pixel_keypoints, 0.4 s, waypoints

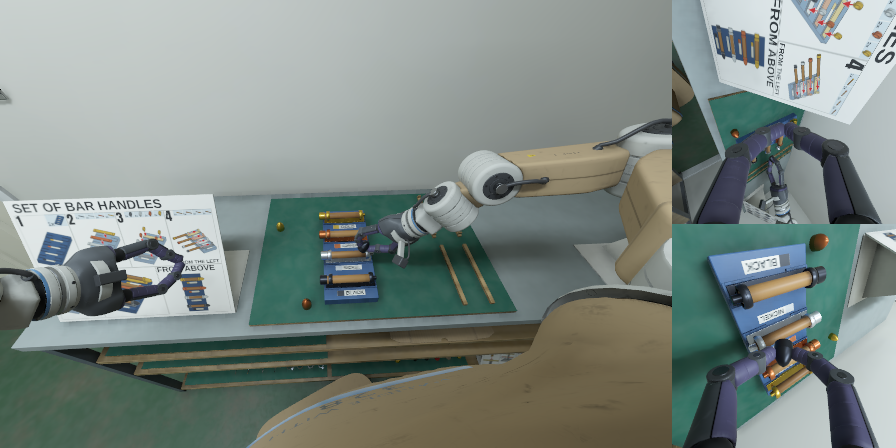R 75 53 605, -52 35 78, -82 -46 -34, 15, tips 0 -17 145, 0 15 146. L -289 72 442, 29 -5 96, -22 -97 2, 0, tips 0 7 146, 0 -5 146. Base. Head -26 49. Camera 1411, 0 -66 -75

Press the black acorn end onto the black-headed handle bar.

R590522512545551462541540481t500529484i500459473 L351589675404560628405575628t500499499i500504498 B500500500
